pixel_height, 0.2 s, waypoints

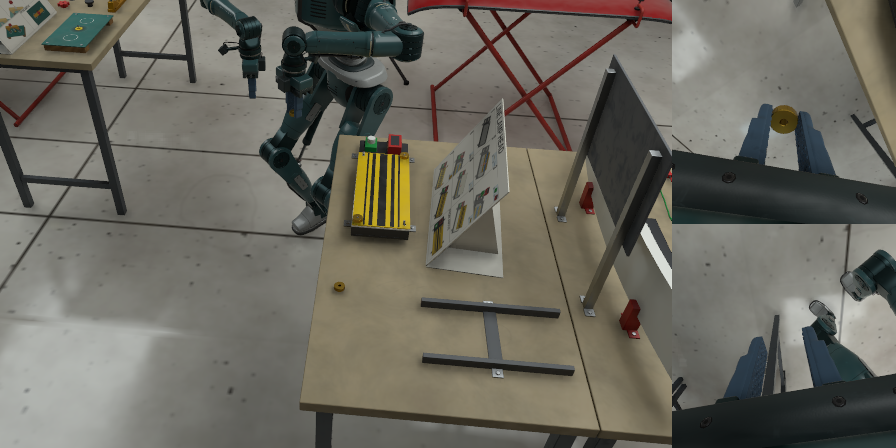R -236 980 1764, 0 100 0, -6 0 100, 36. L -91 909 1529, -1 100 0, 64 1 -77, 24. Base. Camera 1092, 2 66 75, 100 -3 0

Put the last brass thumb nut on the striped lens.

R252090112500500500500 L293110183500500500476 B518487531
